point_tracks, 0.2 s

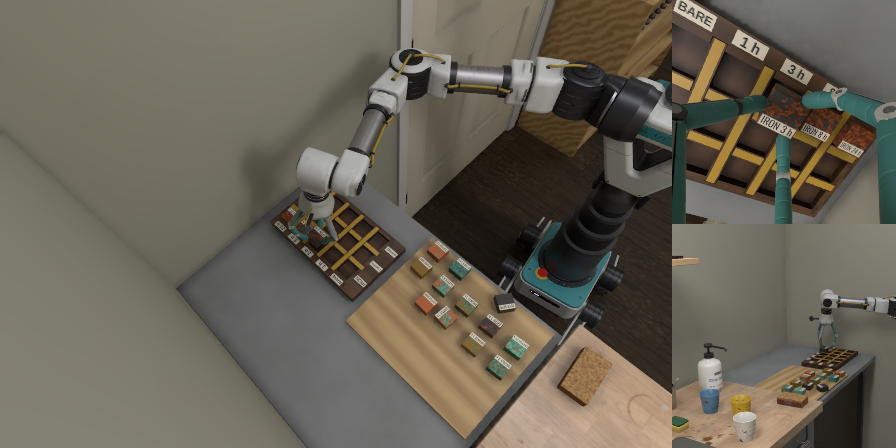R -51 27 1232, -4 49 87, -69 -65 33, 40, tips 0 -25 198, 24 13 199, -24 13 199. Base. Camera 1145, -11 -49 -87
0: (315.5, 210.2, 1.128)
1: (323.3, 241.0, 1.222)
2: (307.9, 226.0, 1.242)
3: (0.000, -0.025, 0.198)
4: (0.024, 0.013, 0.199)
5: (-0.024, 0.013, 0.199)
base: (0.000, 0.000, 0.000)

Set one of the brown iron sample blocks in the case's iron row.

0: (315.4, 210.6, 1.128)
1: (321.2, 239.6, 1.225)
2: (309.5, 228.2, 1.240)
3: (0.000, -0.019, 0.196)
4: (0.010, 0.008, 0.195)
5: (-0.011, 0.007, 0.195)
